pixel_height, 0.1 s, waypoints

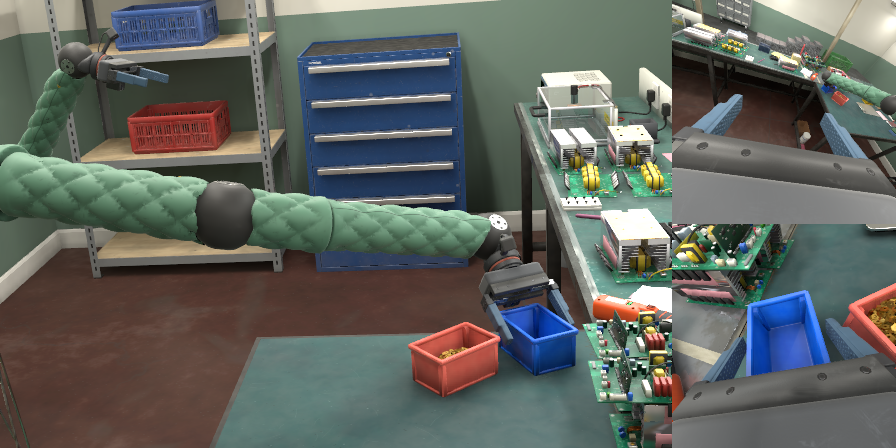R 294 705 1437, 28 57 -78, -94 0 -33, 110. L -473 344 2210, 93 27 -26, -24 -11 -97, 110. Camera 761, -3 32 95, 100 8 0

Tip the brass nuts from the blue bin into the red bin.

R536328056500500500500 L152079417500500500500
